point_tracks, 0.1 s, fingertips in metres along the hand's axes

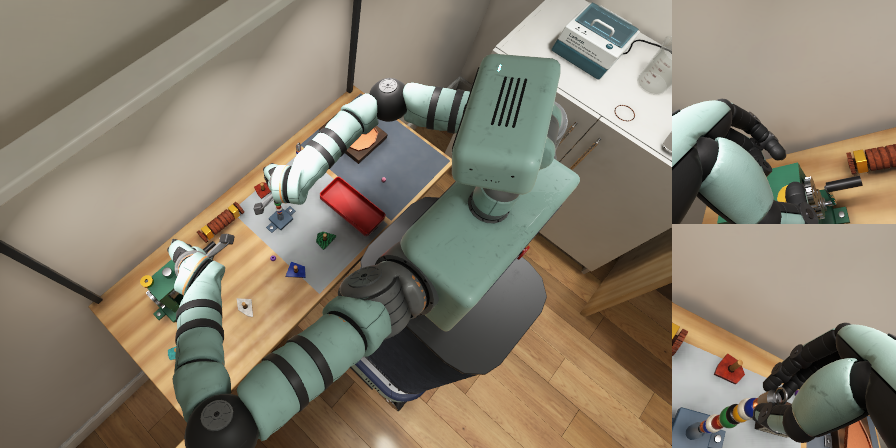R -149 -85 1098, -4 41 91, -41 -84 36, 12, tips 15 27 104, 20 49 105, 5 54 105. L -301 59 967, 12 6 99, 92 37 -14, 14, tips 14 -21 90, 14 -58 92, 6 -36 62. Base. Camera 1970, 3 -41 -91
0: (269.8, 162.9, 0.988)
1: (277.0, 194.1, 1.092)
2: (272.3, 183.5, 1.104)
3 thumb: (0.015, 0.027, 0.104)
4 index: (0.020, 0.049, 0.105)
5 middle: (0.005, 0.054, 0.105)
10: (169.8, 249.9, 0.848)
11: (203.6, 253.0, 0.964)
12: (190.0, 247.1, 0.969)
13 thumb: (0.014, -0.021, 0.090)
14 index: (0.014, -0.058, 0.092)
15 middle: (0.006, -0.036, 0.062)
base: (0.000, 0.000, 0.000)

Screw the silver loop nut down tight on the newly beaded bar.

0: (269.6, 163.1, 0.988)
1: (277.8, 196.1, 1.090)
2: (271.6, 182.0, 1.106)
3 thumb: (0.012, 0.022, 0.104)
4 index: (0.020, 0.058, 0.105)
5 middle: (0.005, 0.057, 0.105)
10: (169.9, 249.9, 0.848)
11: (203.7, 253.0, 0.964)
12: (190.0, 247.1, 0.969)
13 thumb: (0.015, -0.020, 0.090)
15 middle: (0.006, -0.036, 0.061)
